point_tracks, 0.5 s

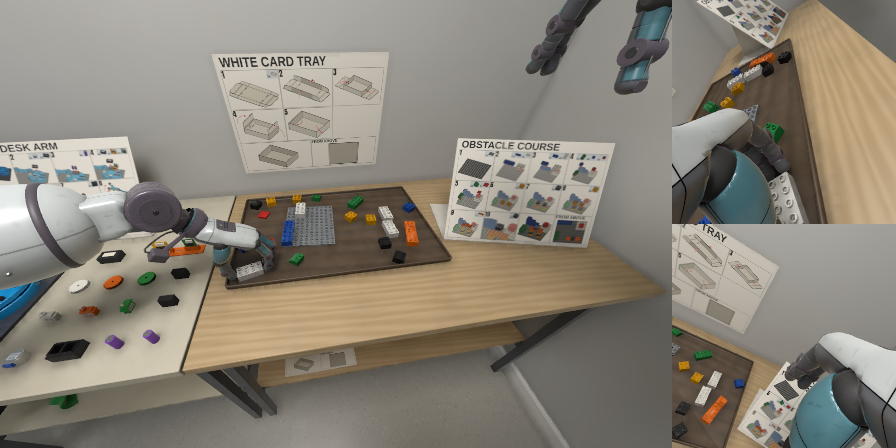R 310 -200 285, 0 75 66, 3 -66 75, 119, tips 21 -14 152, 30 130 154, 6 130 155. L -226 115 586, 0 75 66, -91 27 -31, 67, tips 21 -14 153, 30 -101 155, 6 -102 154. Base. Head 2 41. Camera 505, 0 -75 -66
0: (672.9, -93.3, 0.206)
1: (631.7, 74.4, 0.232)
2: (542.6, 59.5, 0.337)
3: (0.021, -0.014, 0.152)
4: (0.030, 0.130, 0.154)
5: (0.006, 0.130, 0.155)
10: (235.1, 234.1, 0.507)
11: (231.0, 272.7, 0.573)
12: (265.2, 261.7, 0.600)
13: (0.021, -0.014, 0.153)
14: (0.030, -0.101, 0.155)
15: (0.006, -0.102, 0.154)
base: (0.000, 0.000, 0.000)
head: (0.032, 0.720)

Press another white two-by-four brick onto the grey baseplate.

10: (235.0, 234.1, 0.507)
11: (235.2, 271.4, 0.576)
12: (261.3, 263.0, 0.596)
13: (0.021, -0.021, 0.153)
14: (0.030, -0.095, 0.155)
15: (0.006, -0.097, 0.154)
